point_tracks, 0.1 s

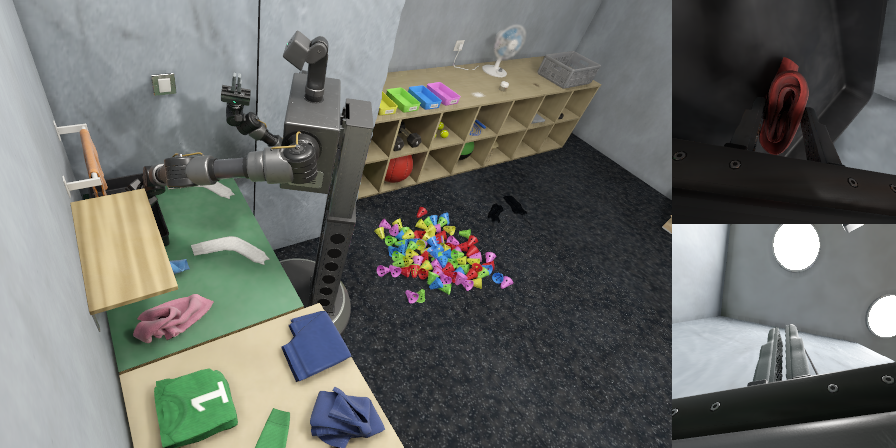R -372 -552 1598, 24 -46 -85, 97 10 22, 6. L -827 -86 1722, -71 31 64, -61 -73 -32, 40. Base. Camera 2058, 15 -71 -69
0: (234.7, 98.9, 1.701)
1: (232.5, 75.7, 1.595)
2: (239.5, 76.9, 1.601)
10: (143.4, 191.1, 1.646)
11: (125.3, 196.3, 1.713)
12: (136.6, 207.3, 1.732)
base: (0.000, 0.000, 0.000)

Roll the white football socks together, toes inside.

0: (234.7, 98.9, 1.700)
1: (232.2, 75.6, 1.595)
2: (239.8, 77.0, 1.601)
10: (144.9, 191.0, 1.639)
11: (126.7, 196.2, 1.706)
12: (138.0, 207.2, 1.725)
